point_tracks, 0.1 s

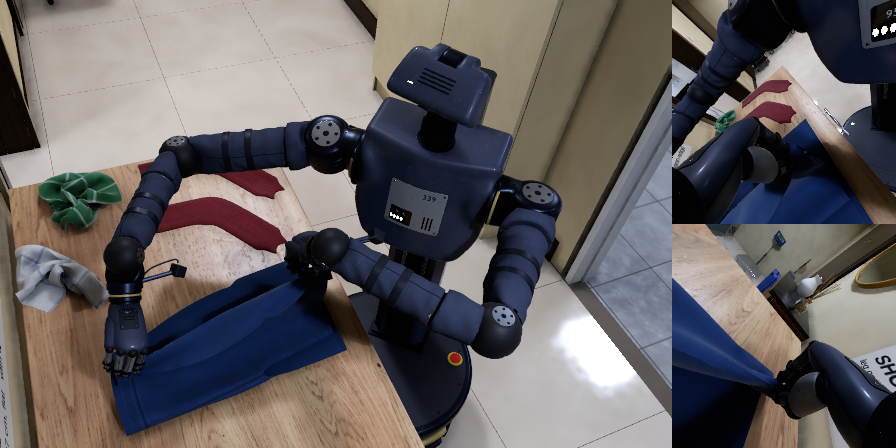R -392 279 1256, -24 82 52, 37 57 -73, 1, tips 15 31 124, 21 47 125, 2 46 125, -13 47 121, -28 49 109. L -47 96 1362, -7 67 74, 38 70 -60, 0, tips 14 -41 124, 22 -54 126, 3 -53 127, -13 -47 121, -28 -49 109. Base. Camera 2046, 6 -67 -74
0: (136.4, 321.9, 1.193)
1: (130.6, 364.0, 1.264)
2: (132.1, 372.0, 1.248)
3: (0.015, 0.031, 0.124)
4: (0.021, 0.047, 0.125)
5: (0.002, 0.046, 0.125)
6: (-0.013, 0.047, 0.121)
7: (-0.028, 0.049, 0.109)
10: (314.8, 231.2, 1.273)
11: (314.0, 272.6, 1.356)
12: (310.6, 265.5, 1.368)
13: (0.014, -0.041, 0.124)
14: (0.022, -0.054, 0.126)
15: (0.003, -0.053, 0.127)
16: (-0.013, -0.047, 0.121)
17: (-0.028, -0.049, 0.109)
base: (0.000, 0.000, 0.000)

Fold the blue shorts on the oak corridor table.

0: (138.2, 327.3, 1.173)
1: (131.9, 368.9, 1.245)
2: (133.4, 376.9, 1.230)
3: (0.019, 0.061, 0.111)
4: (0.019, 0.030, 0.116)
5: (0.005, 0.038, 0.121)
6: (-0.012, 0.047, 0.121)
7: (-0.028, 0.050, 0.109)
10: (322.4, 235.5, 1.236)
11: (321.3, 277.9, 1.318)
12: (317.7, 270.5, 1.330)
13: (0.020, -0.074, 0.108)
14: (0.019, -0.035, 0.117)
15: (0.005, -0.041, 0.121)
16: (-0.012, -0.048, 0.122)
